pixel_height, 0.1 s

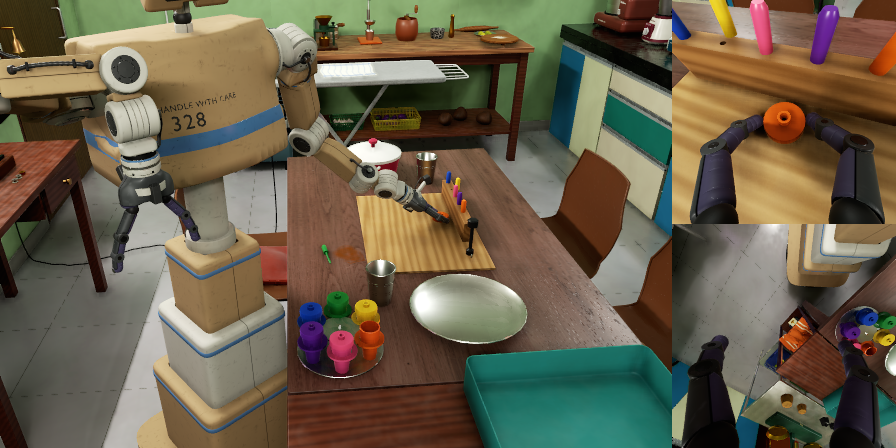R -323 521 883, 0 100 0, 74 0 68, 126, tips 0 -74 146, 0 74 147. L 306 861 1633, 74 60 29, 37 0 -93, 50, tips 0 34 146, 0 -33 147. Base. Camera 882, -1 48 88, 100 2 0

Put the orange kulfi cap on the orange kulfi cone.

R157247361 L438215019500500501483t500496499i500504499 B500500500
